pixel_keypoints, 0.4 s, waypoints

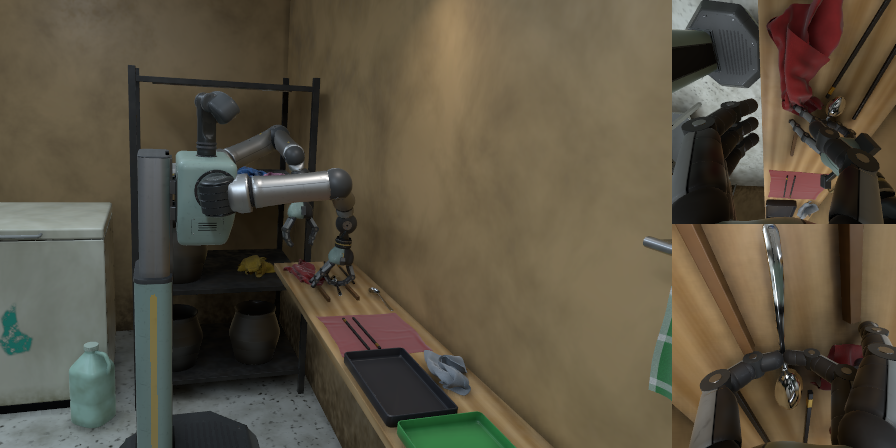R 2 224 2068, -15 97 20, -98 -12 -14, 0, tips 0 -10 129, 23 87 141, 0 6 132, -23 90 139. L -130 64 2086, -1 100 9, 95 -2 31, 59, tips 0 39 145, 23 -38 146, 0 -38 147, -23 -37 147. Base. Camera 691, 6 -97 -23

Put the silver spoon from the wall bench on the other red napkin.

R505536498502584498497583498t500503498i500492505m500493495r500499501 L464476500475524501452525499t500500500i500500500m500500500r500500500 B500500500
